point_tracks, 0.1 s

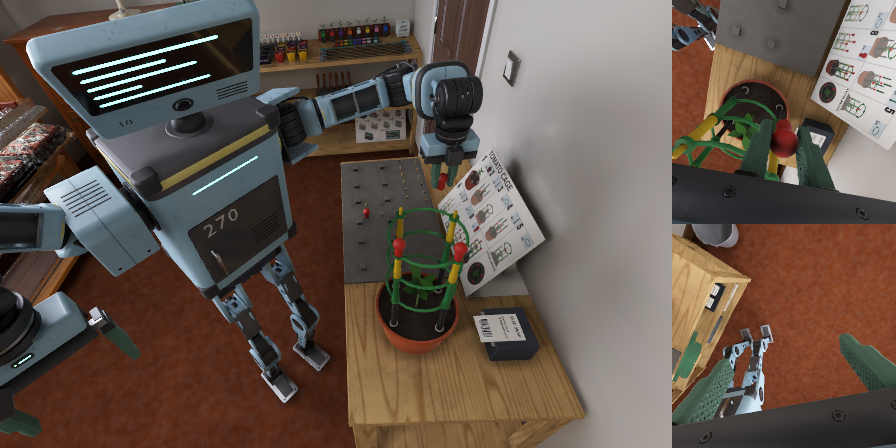R -310 197 425, 11 71 70, -70 56 -45, 110. L 249 -100 813, 7 69 72, 99 -13 2, 25. Base. Camera 973, -9 -69 -72
0: (6.4, 337.5, 0.341)
1: (132.9, 345.8, 0.455)
2: (23.6, 427.5, 0.396)
10: (449.6, 135.9, 0.726)
11: (450.6, 179.3, 0.813)
12: (431.8, 181.7, 0.812)
base: (0.000, 0.000, 0.000)

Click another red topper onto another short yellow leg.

0: (6.0, 337.4, 0.341)
1: (132.6, 345.7, 0.455)
2: (23.4, 427.4, 0.396)
10: (460.2, 134.3, 0.676)
11: (459.5, 180.8, 0.763)
12: (441.1, 183.2, 0.762)
